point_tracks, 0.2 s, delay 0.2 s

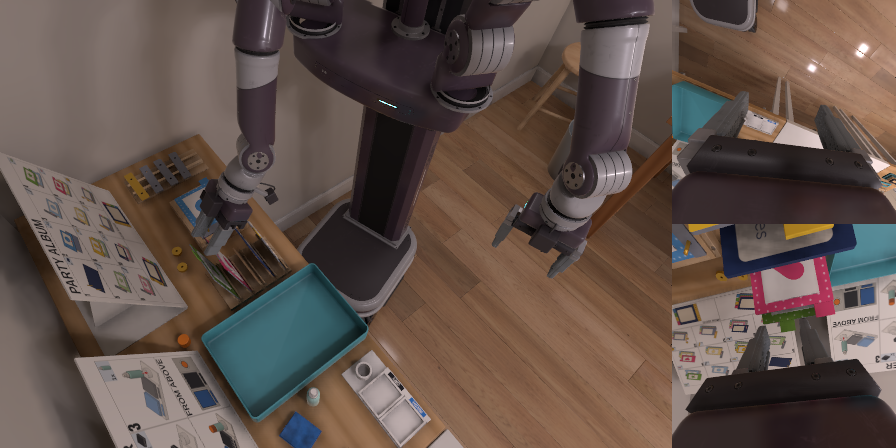R -262 33 883, -53 73 43, 61 68 -41, 43. L 337 52 774, -6 55 84, 82 50 -27, 94. Base. Camera 1765, 6 -55 -83
0: (230.4, 193.9, 0.832)
1: (197.7, 228.5, 0.896)
2: (212.9, 250.1, 0.870)
10: (557.9, 214.3, 0.674)
11: (556.2, 269.4, 0.759)
12: (495.6, 236.1, 0.789)
base: (0.000, 0.000, 0.000)

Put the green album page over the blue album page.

0: (230.7, 197.9, 0.833)
1: (196.9, 231.9, 0.895)
2: (212.1, 253.7, 0.870)
10: (557.5, 213.9, 0.674)
11: (555.8, 269.0, 0.759)
12: (495.2, 235.8, 0.789)
